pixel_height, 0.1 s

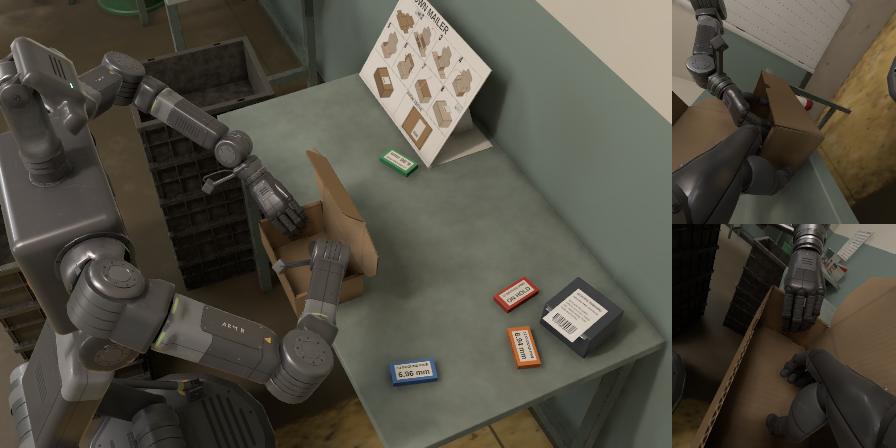R -74 1398 1051, 2 100 0, -16 0 99, 55, tips 15 13 124, 22 84 125, 5 82 125, -12 83 122, -27 86 109. L -152 1386 1200, 45 89 11, -39 8 92, 20, tips 16 -47 122, 21 -83 126, 4 -81 125, -13 -79 122, -27 -82 109. Base. Camera 1415, -2 76 65, 100 3 0

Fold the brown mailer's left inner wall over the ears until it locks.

R320279008499500500501t500499501i500499500m500500500r500499500l500499500 L287221033498500499485t502479489i499513499m500505499r500503500l500501500 B500500500
